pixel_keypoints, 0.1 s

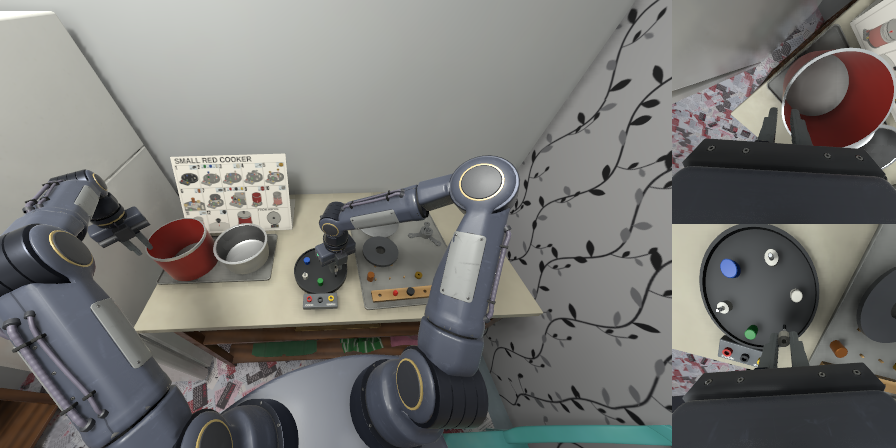R -1 139 724, 0 68 73, 89 -34 32, 16. L -574 72 666, 0 68 73, 67 -54 51, 18. Base. Head -14 47. Camera 1504, 0 -68 -74

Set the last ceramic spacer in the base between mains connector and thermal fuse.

R499530503496566506501561499 B500500500
